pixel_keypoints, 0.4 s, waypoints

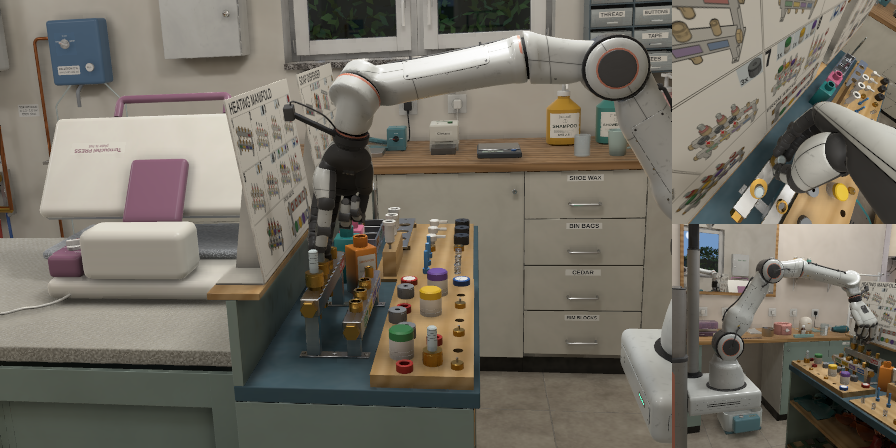R -29 34 1457, -16 98 -10, -5 10 99, 10, tips 20 52 176, 33 80 177, 9 85 178, -14 57 90, -30 56 81. Base. Camera 1435, -5 -97 -25

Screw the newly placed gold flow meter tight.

R505435482480526504486528494t504520493i499495498m500487495r500501494l500502495 B500500500
